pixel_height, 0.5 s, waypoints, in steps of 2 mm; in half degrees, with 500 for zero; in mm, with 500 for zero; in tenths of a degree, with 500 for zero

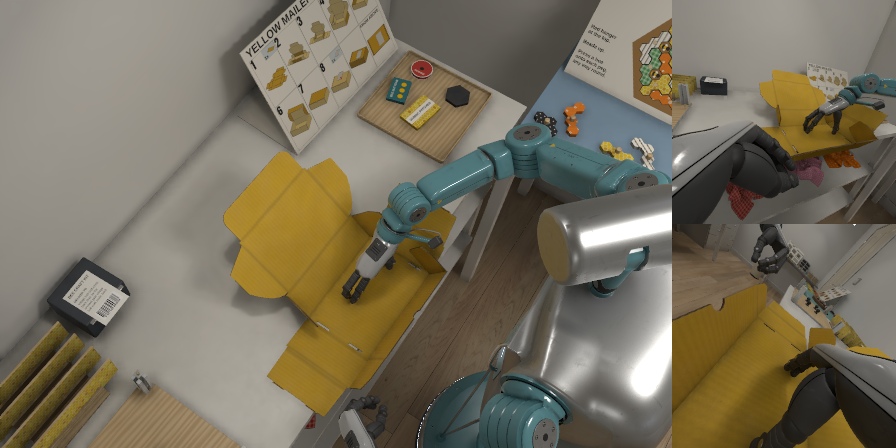R 97 1550 681, -1 100 -2, -73 -3 -68, 96, tips 16 -9 122, 21 106 124, 4 107 125. L 100 1484 386, 50 62 61, 77 0 -63, 4, tips 15 -38 125, 21 -56 126, 4 -56 126. Base. Camera 2365, 1 88 47, 100 -1 0

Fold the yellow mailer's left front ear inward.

R372282399503500493490t502502501i500500500m500493503 L380404414500500500499t500500500i500500500m500500500 B500500500
